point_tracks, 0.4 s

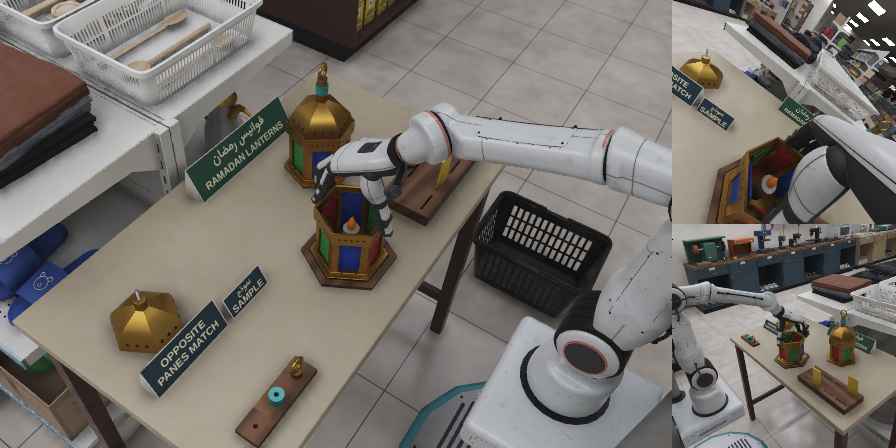R 30 -27 1250, -6 65 75, -84 -45 32, 136, tips 21 -17 175, 29 144 178, 6 138 178, -18 139 173, -39 138 151. Base. Camera 1059, 5 -66 -75
0: (354.9, 166.3, 1.159)
1: (383.5, 227.2, 1.225)
2: (317.5, 192.8, 1.275)
3: (0.021, -0.017, 0.175)
4: (0.029, 0.144, 0.178)
5: (0.006, 0.138, 0.178)
6: (-0.018, 0.139, 0.173)
7: (-0.039, 0.138, 0.151)
base: (0.000, 0.000, 0.000)

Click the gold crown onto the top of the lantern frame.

0: (354.9, 167.2, 1.160)
1: (381.8, 226.3, 1.226)
2: (321.7, 196.2, 1.274)
3: (0.021, -0.001, 0.178)
4: (0.029, 0.137, 0.180)
5: (0.006, 0.135, 0.178)
6: (-0.018, 0.137, 0.173)
7: (-0.039, 0.140, 0.150)
